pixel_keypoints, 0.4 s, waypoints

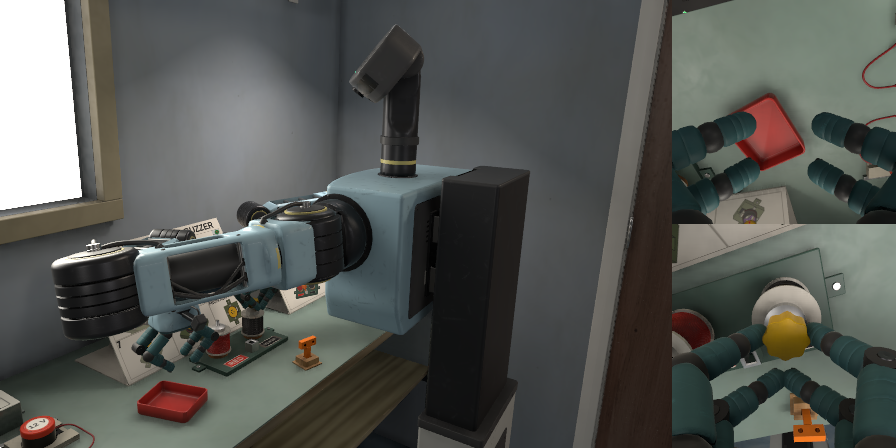R -197 197 1320, -2 97 25, 75 -15 64, 23, tips 18 -18 129, 19 21 131, -19 6 126, -19 -6 126. L -283 256 962, -3 97 24, -71 15 -69, 32, tips 19 24 109, 19 -24 109, -19 -24 110, -19 24 109. Base. Camera 622, 3 -97 -24

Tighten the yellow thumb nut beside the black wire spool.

R411549498407616513417620483t500513495i500475490m500491496r500509496 L339618500331717502354705498t500500500i500500500m500500500r500500500 B500500500
